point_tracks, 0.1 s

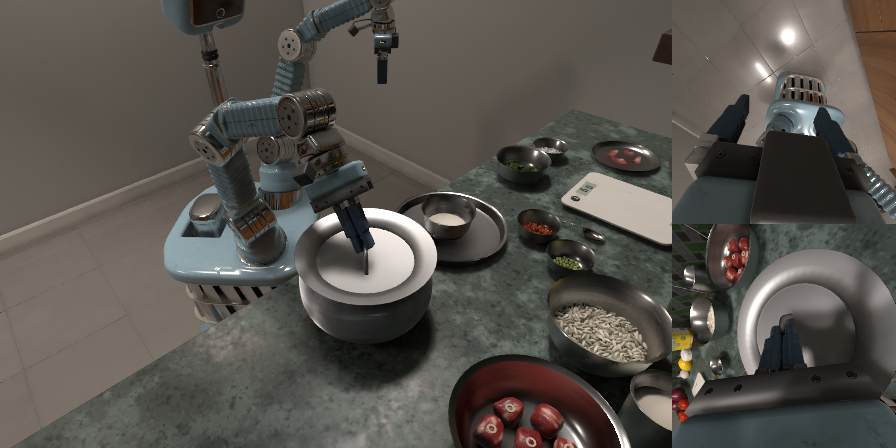R 44 30 700, 40 91 6, -88 37 30, 7. L 143 -464 1346, 5 78 63, -9 63 -77, 94. Camera 606, -5 -78 -63
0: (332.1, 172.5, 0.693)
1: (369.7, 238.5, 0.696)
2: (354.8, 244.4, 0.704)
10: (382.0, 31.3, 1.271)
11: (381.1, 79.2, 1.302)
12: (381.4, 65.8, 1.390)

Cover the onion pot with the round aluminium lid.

0: (332.2, 172.9, 0.693)
1: (367.8, 239.6, 0.697)
2: (356.6, 244.0, 0.703)
10: (381.9, 31.3, 1.271)
11: (381.1, 79.2, 1.302)
12: (381.4, 65.8, 1.390)
